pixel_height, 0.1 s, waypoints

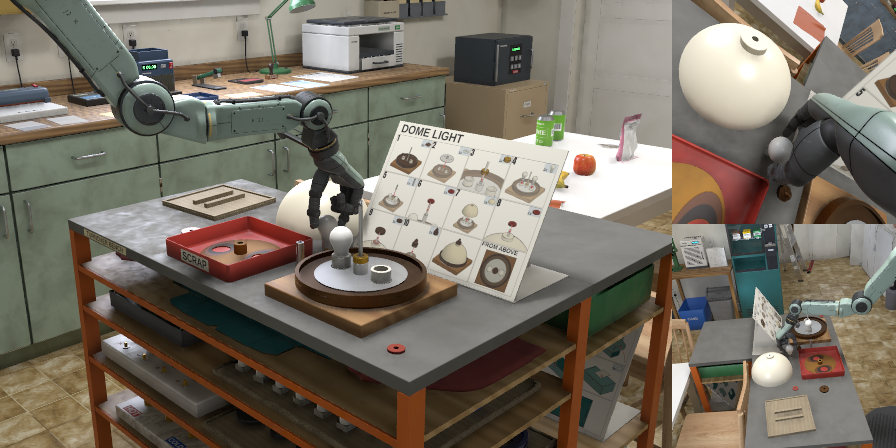R -21 544 1657, -20 97 -17, 74 26 62, 35, tips 19 19 148, 20 93 150, 8 52 90, -13 49 79. Base. Camera 606, 0 31 95, 100 1 0

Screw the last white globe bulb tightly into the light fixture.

R327220063499501499484t500512500i500488500m500500500r500500499 B500500500
